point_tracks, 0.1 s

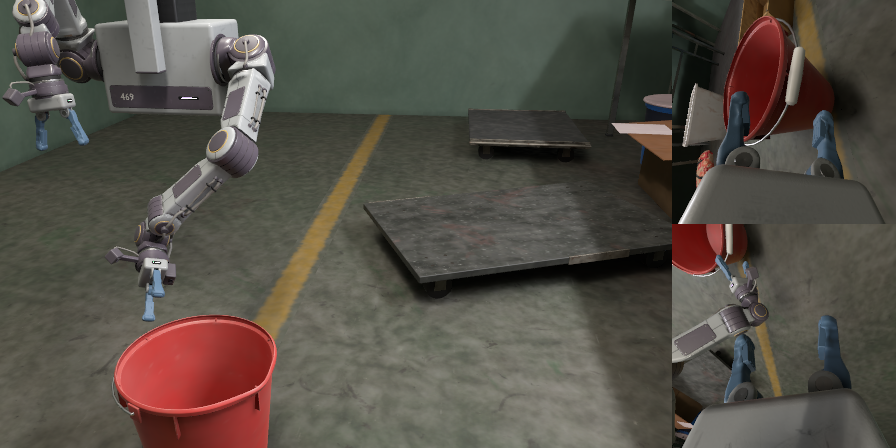R -548 -164 1134, 13 95 27, -99 10 10, 72. L -367 161 1139, 22 75 -63, -42 65 63, 72. Base. Camera 872, -2 -92 -39
0: (45.0, 79.7, 1.101)
1: (82.8, 138.3, 1.129)
2: (39.6, 143.8, 1.138)
10: (151.5, 256.4, 1.214)
11: (147.4, 315.8, 1.168)
12: (157.2, 290.0, 1.110)
base: (0.000, 0.000, 0.000)

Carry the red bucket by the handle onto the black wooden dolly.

0: (44.9, 79.7, 1.100)
1: (82.7, 138.3, 1.128)
2: (39.5, 143.8, 1.138)
10: (145.6, 273.0, 1.175)
11: (143.5, 335.1, 1.130)
12: (154.4, 309.1, 1.073)
